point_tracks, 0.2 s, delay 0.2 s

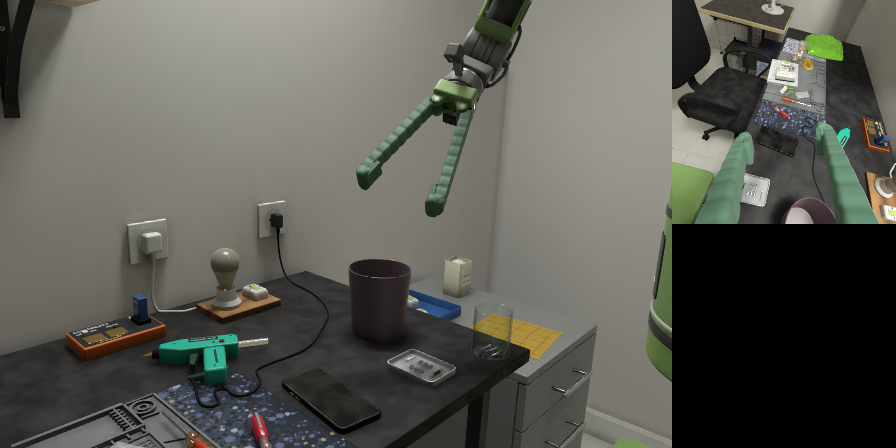R 99 -54 839, -51 78 -36, -84 -38 39, 99. Camera 441, 2 -97 -23
0: (432.5, 133.4, 0.882)
1: (432.8, 202.1, 0.816)
2: (365.4, 175.4, 0.862)

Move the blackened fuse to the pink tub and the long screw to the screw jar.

0: (432.9, 158.6, 0.865)
1: (423.1, 234.6, 0.864)
2: (388.0, 220.7, 0.865)
